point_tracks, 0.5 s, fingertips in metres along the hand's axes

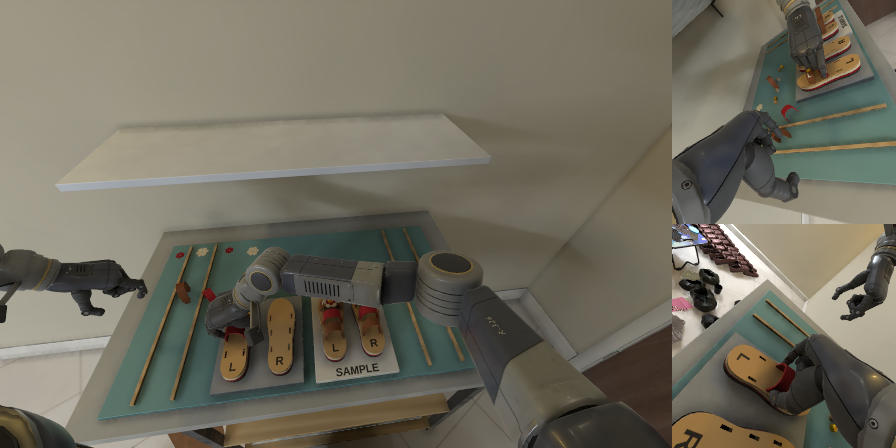R -232 250 600, -1 71 70, -99 8 -10, 26, tips 15 19 124, 15 73 126, 7 45 62, -10 42 56, -22 42 51. L -478 178 584, 0 73 68, -85 36 -39, 41, tips 15 -9 116, 15 -85 117, 6 -43 74, -10 -40 66, -21 -39 60. Base. Camera 669, 0 -73 -68
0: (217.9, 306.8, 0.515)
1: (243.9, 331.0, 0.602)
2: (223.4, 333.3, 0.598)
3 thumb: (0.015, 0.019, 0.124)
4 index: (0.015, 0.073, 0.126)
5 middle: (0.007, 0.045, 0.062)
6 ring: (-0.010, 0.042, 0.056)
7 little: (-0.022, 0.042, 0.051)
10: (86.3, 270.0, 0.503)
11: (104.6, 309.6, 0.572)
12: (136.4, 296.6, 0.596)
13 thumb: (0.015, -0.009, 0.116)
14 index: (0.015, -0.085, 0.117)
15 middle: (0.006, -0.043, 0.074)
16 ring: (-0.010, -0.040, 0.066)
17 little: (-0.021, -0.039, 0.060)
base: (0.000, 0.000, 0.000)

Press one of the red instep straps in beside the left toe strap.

0: (218.1, 306.9, 0.516)
1: (245.4, 330.8, 0.603)
2: (222.1, 333.5, 0.598)
3 thumb: (0.015, 0.014, 0.124)
4 index: (0.015, 0.077, 0.126)
6 ring: (-0.011, 0.043, 0.056)
7 little: (-0.022, 0.042, 0.050)
10: (86.2, 270.1, 0.502)
11: (104.4, 309.7, 0.572)
12: (136.4, 296.6, 0.596)
17 little: (-0.021, -0.039, 0.059)
